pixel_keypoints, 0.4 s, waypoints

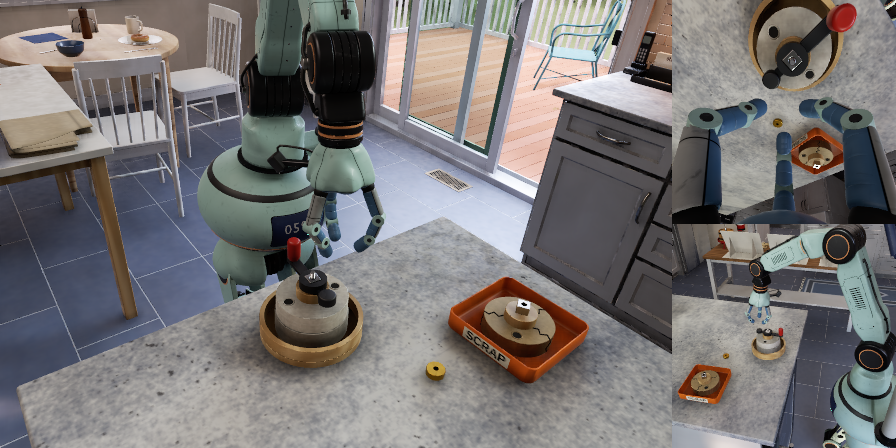R 6 25 751, 0 90 44, 68 -33 65, 39, tips 0 -29 146, 23 13 146, -24 14 146. Base. Camera 617, 5 -84 -53

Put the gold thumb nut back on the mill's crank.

R584459500582594465593567489t500499501i502501501m498501501 B500500500
